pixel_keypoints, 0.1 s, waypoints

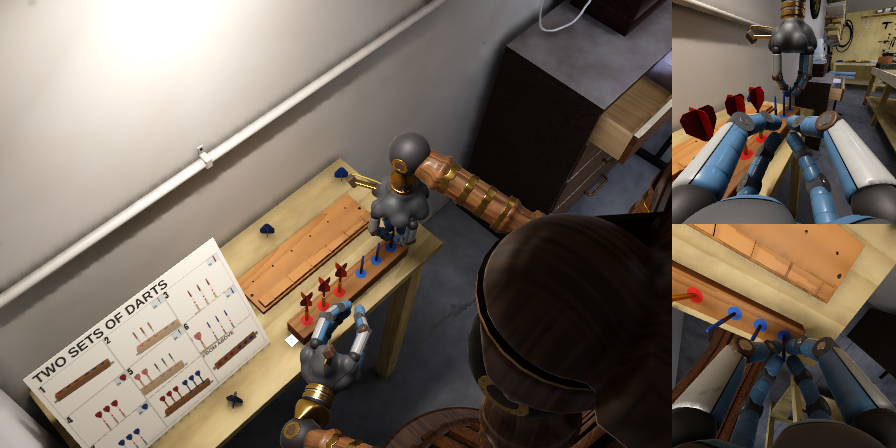R 132 17 1566, -3 55 84, 90 -36 27, 15, tips 0 -17 179, 17 -1 179, 1 18 179, -16 1 179. L 33 188 1454, 35 -77 53, 69 -17 -70, 18, tips 0 19 179, 18 0 178, 0 -19 179, -19 0 179. Base. Camera 1431, 3 -54 -84

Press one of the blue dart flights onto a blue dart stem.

R563465500549515500564505501t500498500i502500500m499501500r498499500 L494706500522630499507633502i500499500m500500500r501501500 B500500500
